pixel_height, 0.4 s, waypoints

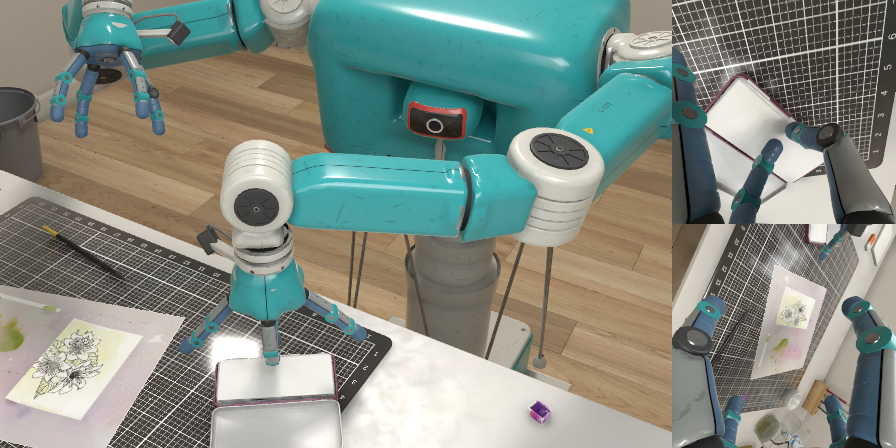R -283 457 852, 4 76 -65, -67 -46 -58, 124, tips 0 -69 124, 68 0 123, 0 68 123, -68 0 123. L -79 617 620, 0 100 1, -7 -1 100, 8, tips 0 11 123, 93 0 111, 0 -11 123, -96 0 108. Camera 662, -1 59 81, 100 1 0

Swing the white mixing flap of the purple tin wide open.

R109119205500500500501i500500500m500500500r500500500 L272350039500500500501i502500498m500500500r500500499
